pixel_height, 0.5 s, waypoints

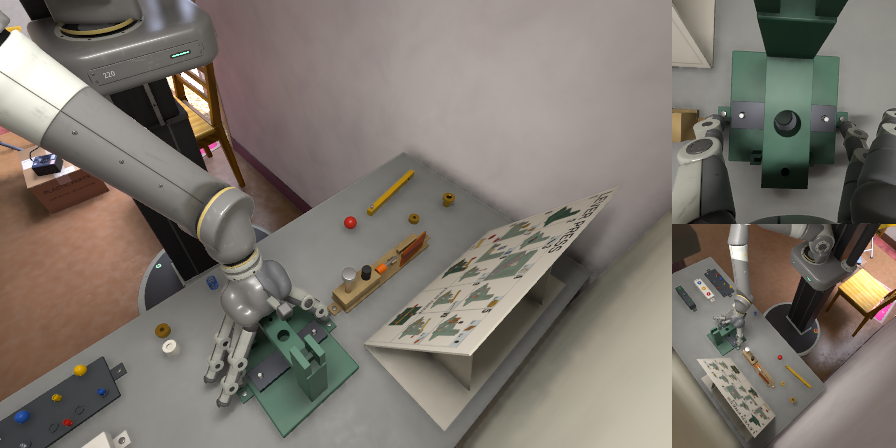R -96 622 246, 25 92 -30, -75 -1 -66, 152, tips 0 -93 176, 30 125 157, 0 90 178, -30 125 157. Camera 667, 0 76 64, 100 0 0

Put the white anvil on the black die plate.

R261311080t500501500i500501499m500501500r500501499
